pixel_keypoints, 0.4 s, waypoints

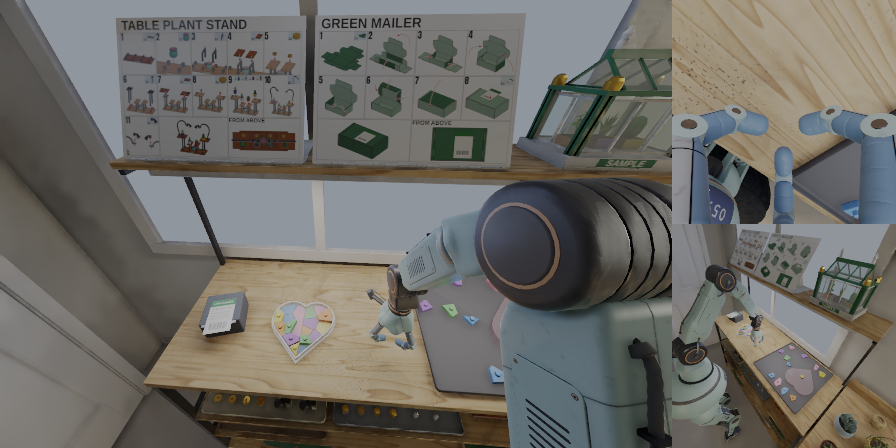R 160 332 657, -1 81 58, 97 -13 19, 31, tips 0 -24 132, 20 11 133, -21 11 133. Base. Camera 722, 0 -81 -58

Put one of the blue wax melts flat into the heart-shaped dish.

R611649452588677482610693431t500500501i500500500m500500500 B500500500
